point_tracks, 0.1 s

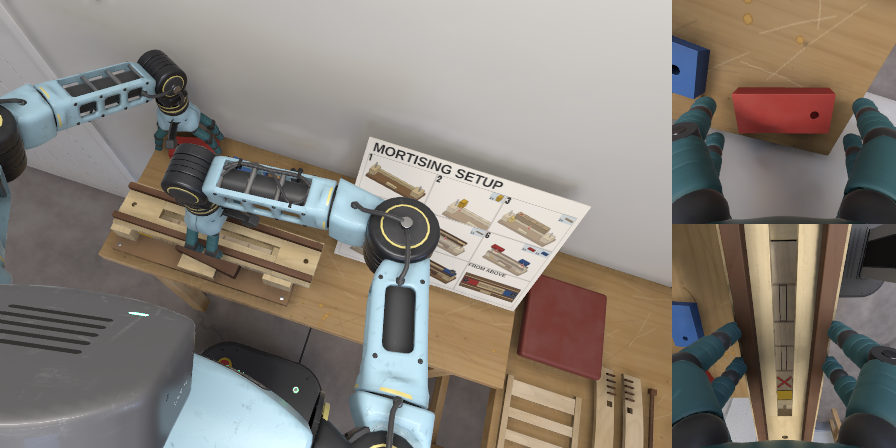R -222 10 829, -8 36 93, -30 88 -37, 69, tips 19 -42 131, 19 43 131, -19 43 131, -19 -43 131. L -335 -190 1010, -8 37 93, -100 -5 -6, 112, tips 19 67 131, 19 -66 131, -19 -66 131, -19 66 131. Base. Camera 1757, 8 -36 -93
0: (204.5, 202.5, 0.717)
1: (226.3, 207.8, 0.845)
2: (207.2, 249.8, 0.812)
3: (0.019, -0.042, 0.131)
4: (0.019, 0.043, 0.131)
5: (-0.019, 0.043, 0.131)
6: (-0.019, -0.043, 0.131)
10: (175.0, 107.8, 0.899)
11: (159.1, 138.1, 1.005)
12: (217.7, 141.6, 1.014)
13: (0.019, 0.067, 0.131)
14: (0.019, -0.066, 0.131)
15: (-0.019, -0.066, 0.131)
16: (-0.019, 0.066, 0.131)
base: (0.000, 0.000, 0.000)

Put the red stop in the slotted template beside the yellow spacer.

0: (183.2, 198.1, 0.727)
1: (205.7, 206.4, 0.853)
2: (189.4, 241.1, 0.826)
3: (0.019, -0.015, 0.126)
4: (0.019, 0.002, 0.121)
5: (-0.019, 0.002, 0.121)
6: (-0.019, -0.003, 0.121)
10: (175.9, 108.2, 0.909)
11: (160.1, 137.8, 1.017)
12: (218.2, 140.9, 1.026)
